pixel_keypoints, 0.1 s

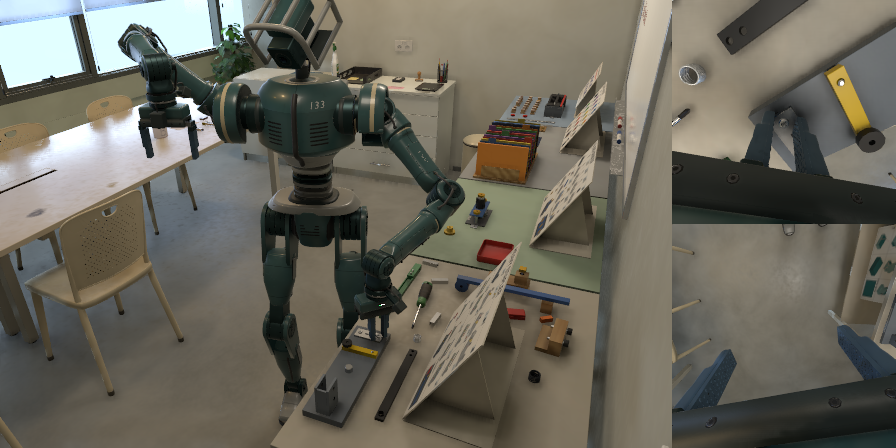R -407 -176 1320, 4 89 46, 98 5 -17, 110. L 109 282 1370, 4 89 46, -94 19 -29, 21. Base. Camera 925, -3 -89 -46

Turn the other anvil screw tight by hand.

R328322500 L541604500536667495546655505 B500500500
